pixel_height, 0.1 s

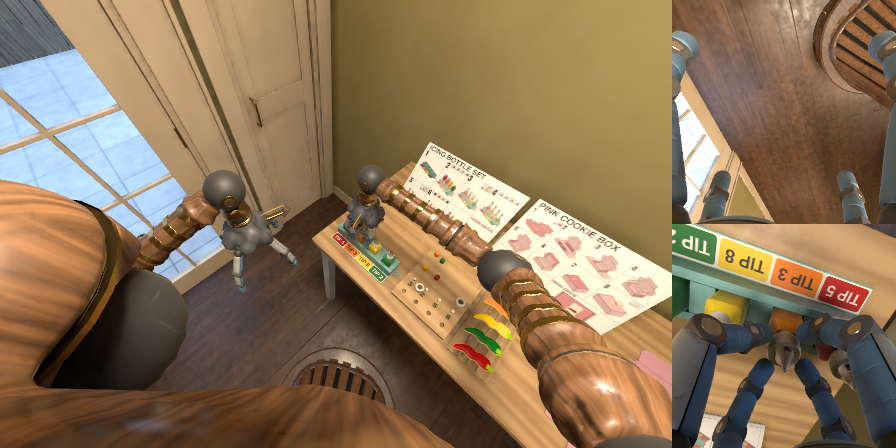R 108 826 529, 1 100 1, -28 0 96, 39, tips 0 -29 179, 30 0 179, 0 30 179, -29 0 179. L -229 667 341, 0 100 -1, 96 0 -29, 195, tips 0 110 179, 110 0 179, 0 -110 179, -110 0 179. Base. Camera 935, 0 83 56, 100 0 0

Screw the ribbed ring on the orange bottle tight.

R362228109500450501501t500500499i500500500m500500500r500500500 L259252268500500500500 B500500500
